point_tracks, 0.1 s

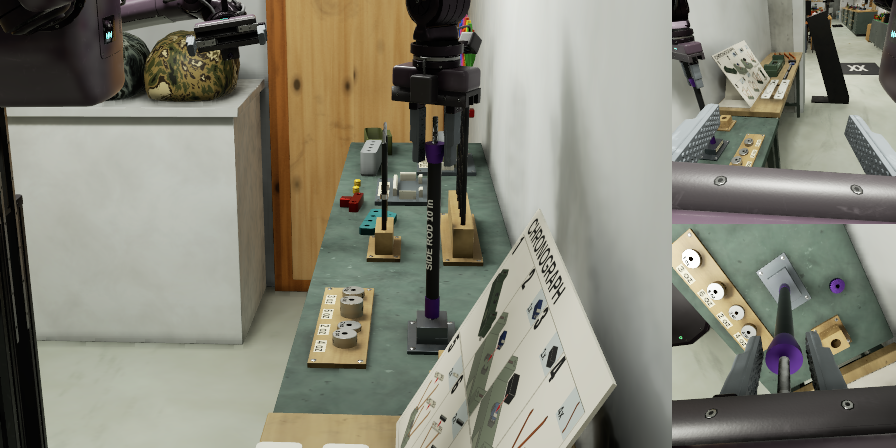R 134 -95 1359, 1 96 29, 84 15 -52, 37. L -187 -309 1704, 10 36 -93, -98 17 -4, 110. Base. Camera 583, -1 -96 -29
0: (435.4, 65.7, 1.324)
1: (415.0, 151.4, 1.374)
2: (452.2, 156.2, 1.345)
10: (226.0, 30.1, 1.815)
11: (188.2, 48.6, 1.701)
12: (263.2, 36.3, 1.706)
base: (0.000, 0.000, 0.000)

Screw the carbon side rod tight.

0: (435.3, 66.3, 1.324)
1: (412.7, 154.0, 1.362)
2: (454.5, 154.5, 1.357)
10: (226.1, 30.0, 1.815)
11: (188.3, 48.6, 1.701)
12: (263.4, 36.3, 1.706)
